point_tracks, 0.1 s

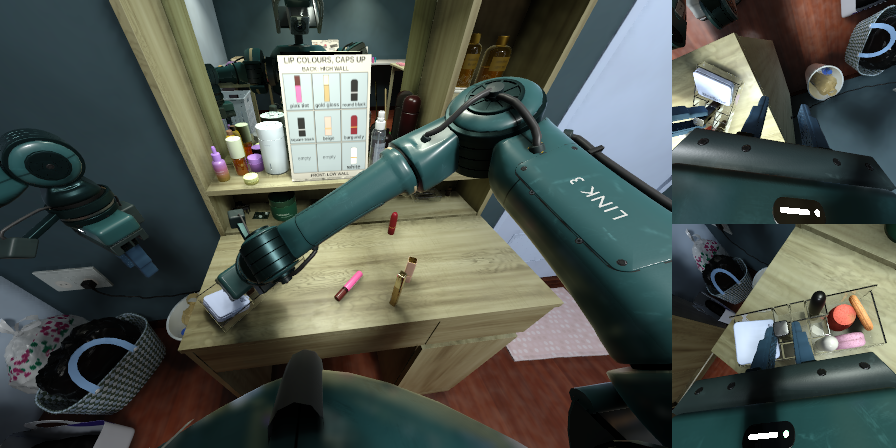R -190 108 466, -50 33 80, 62 -51 59, 23. L -364 75 416, 0 75 66, -91 -28 32, 42. Base. Head -7 41. Camera 1212, 0 -75 -66
0: (255.7, 264.7, 0.369)
1: (234.5, 281.8, 0.453)
2: (252.1, 268.5, 0.479)
10: (92.7, 213.0, 0.337)
11: (128.4, 258.1, 0.426)
12: (149.5, 269.2, 0.406)
base: (0.000, 0.000, 0.000)
head: (-0.119, 0.720)

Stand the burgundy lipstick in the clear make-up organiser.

0: (253.1, 259.6, 0.358)
1: (227.1, 281.2, 0.436)
2: (254.3, 261.0, 0.473)
10: (92.7, 213.1, 0.337)
11: (128.4, 258.1, 0.426)
12: (149.5, 269.3, 0.406)
